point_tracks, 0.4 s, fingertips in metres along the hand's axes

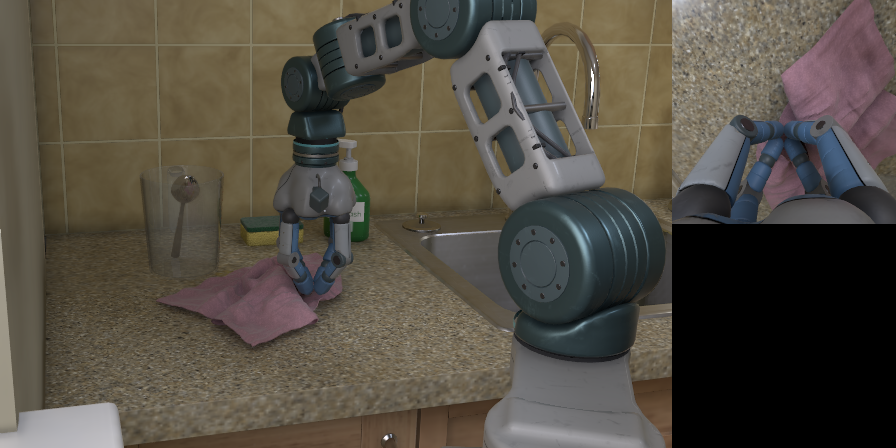R -30 74 1199, -3 96 28, -75 -20 63, 8, tips 0 -13 158, 13 0 158, 0 14 157, -14 0 157. Camera 1355, 3 -96 -28
0: (314.1, 191.0, 1.166)
1: (320.3, 280.7, 1.191)
2: (304.8, 275.7, 1.208)
3 thumb: (0.000, -0.013, 0.158)
4 index: (0.013, 0.000, 0.158)
5 middle: (0.000, 0.014, 0.157)
6 ring: (-0.014, 0.000, 0.157)

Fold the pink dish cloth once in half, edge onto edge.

0: (315.0, 205.0, 1.171)
1: (321.1, 294.0, 1.196)
2: (305.5, 288.8, 1.213)
5 middle: (0.000, 0.014, 0.158)
